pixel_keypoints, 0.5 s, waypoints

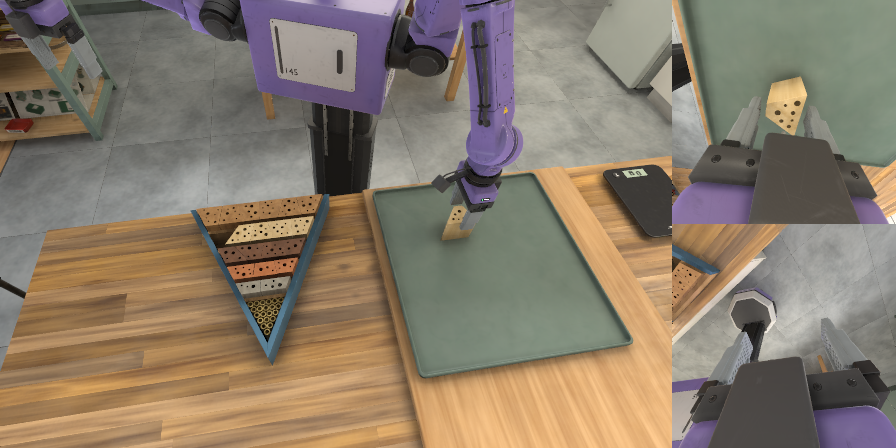R -521 -313 739, 0 56 83, -96 -24 17, 94. L 283 -27 844, 0 56 83, 14 82 -56, 59. Base. Camera 787, 0 -56 -83

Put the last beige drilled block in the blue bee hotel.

R195166500 L642423490629492499622462483 B500500500
